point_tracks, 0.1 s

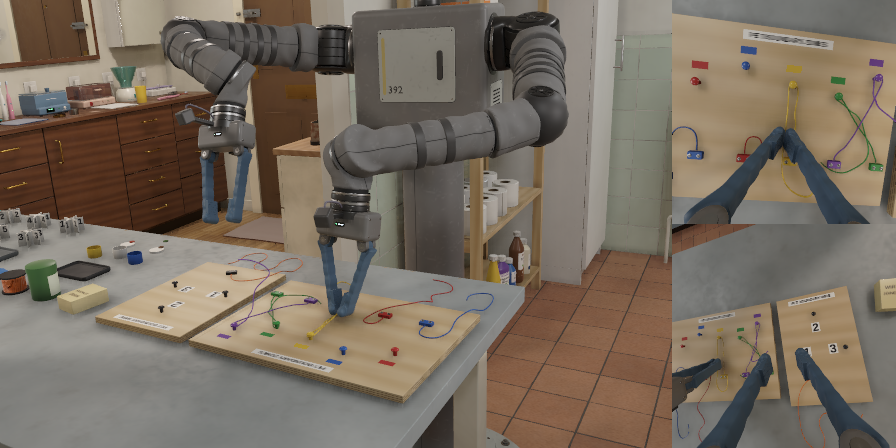R -200 -16 1206, -4 99 -11, -85 3 53, 37. L 9 137 1119, -8 99 12, -81 -14 57, 0. Camera 487, -6 -96 -29
0: (225.2, 147.0, 1.220)
1: (233.8, 213.1, 1.191)
2: (209.2, 214.2, 1.222)
10: (346.5, 234.4, 1.105)
11: (335.4, 305.5, 1.125)
12: (345.4, 308.1, 1.114)

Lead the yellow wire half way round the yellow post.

0: (225.0, 147.0, 1.220)
1: (233.7, 213.0, 1.192)
2: (209.0, 214.2, 1.222)
10: (326.3, 235.0, 1.119)
11: (316.4, 305.4, 1.139)
12: (328.1, 306.7, 1.135)
